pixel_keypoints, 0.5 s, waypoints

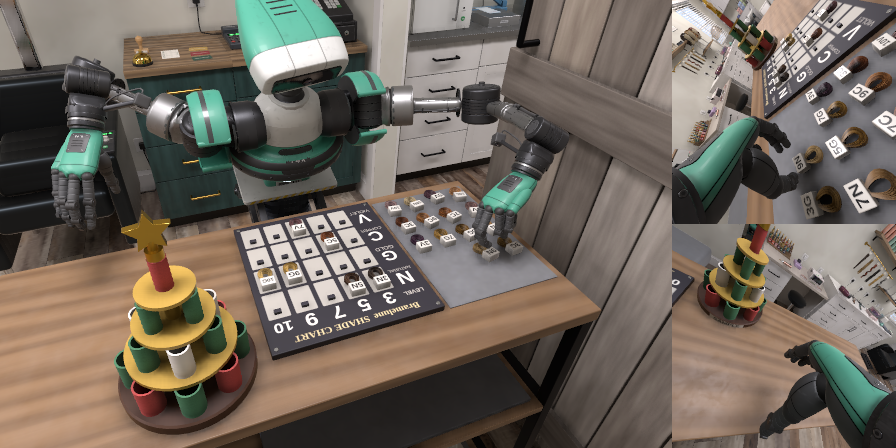R -436 -36 855, 0 81 59, -4 59 -81, 96, tips 15 -12 123, 21 106 124, 4 106 125, -13 107 122, -28 104 102. L 327 26 947, 8 88 46, 86 -30 42, 38, tips 15 -20 124, 24 -73 125, 7 -73 125, -10 -40 66, -21 -39 59. Base. Camera 1503, 0 -80 -60

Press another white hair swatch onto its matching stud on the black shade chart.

R246383500 L657457520661529516645540522t500492500i500505500m500505500r500500500l500500499 B500500500
